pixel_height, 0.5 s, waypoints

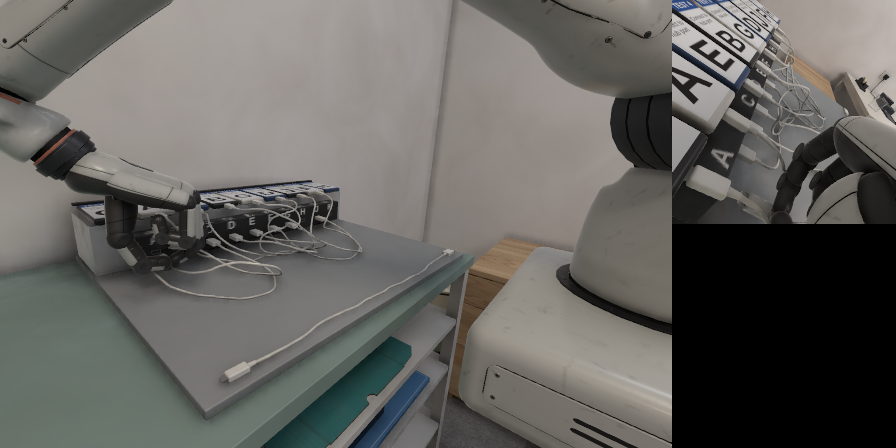R -242 214 463, 12 99 5, 78 -13 62, 0, tips 27 58 155, 31 75 157, 10 63 94, -14 60 84, -31 58 76. Base. Camera 254, 1 27 96, 100 -5 0

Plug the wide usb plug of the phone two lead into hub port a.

R172269039500500501500t498510495i497491495m500501495r500502496l500501497 B500500500
